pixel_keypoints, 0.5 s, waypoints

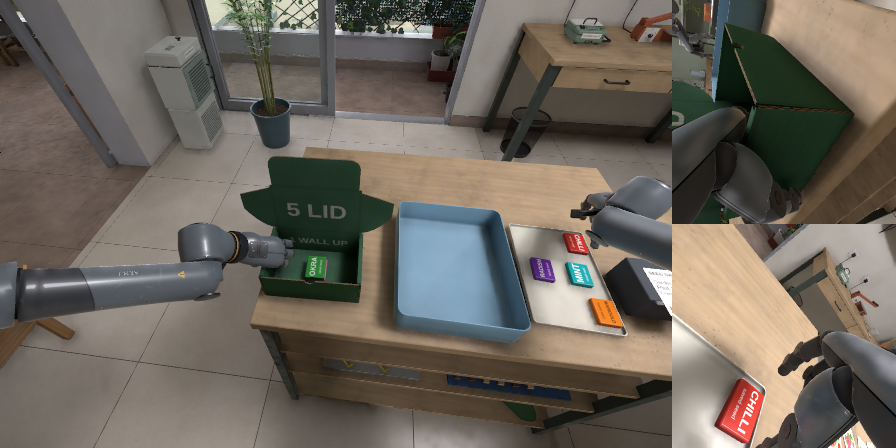R 626 11 758, 30 67 68, 32 -74 60, 50, tips 16 1 124, 28 91 125, 6 43 75, -13 40 66. L -153 80 761, -4 9 100, -100 -7 -4, 16, tips 16 -31 123, 25 -63 124, 6 -63 124, -14 -64 121. Base. Head 0 49. Camera 1435, 0 -66 -75

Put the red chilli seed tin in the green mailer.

R756471543745535542742508534t500506500i499492500m500500498r500500498 L428548499431546499443548499t500500500i500500500m500500500r500500500 B500500500
